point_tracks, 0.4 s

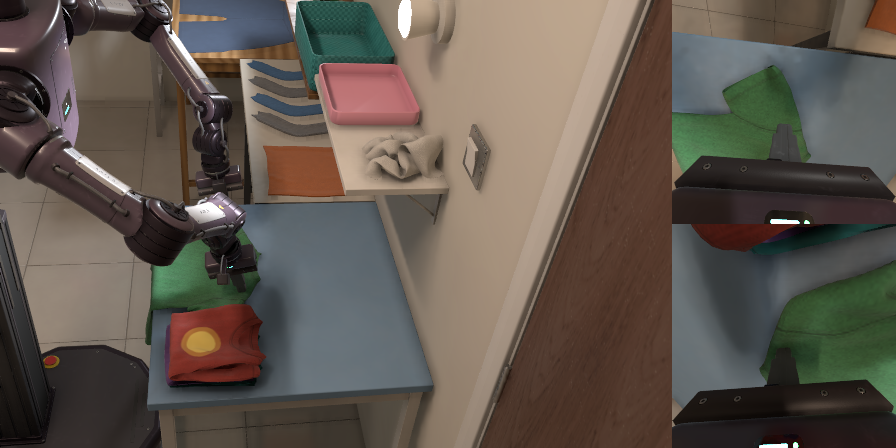R -225 148 1669, 13 65 75, -98 19 2, 0. L -280 -30 1810, 11 81 57, 98 -17 6, 0. Base. Camera 1203, 9 -77 -63
0: (227.5, 254.0, 1.579)
1: (244.3, 284.5, 1.669)
2: (236.0, 286.0, 1.669)
10: (216.5, 171.2, 1.741)
11: (229.8, 210.5, 1.810)
12: (222.1, 211.8, 1.809)
base: (0.000, 0.000, 0.000)

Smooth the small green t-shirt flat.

0: (227.3, 255.1, 1.580)
1: (243.9, 285.6, 1.670)
2: (235.6, 287.1, 1.670)
10: (221.2, 183.0, 1.719)
11: (236.7, 222.5, 1.785)
12: (229.0, 224.2, 1.784)
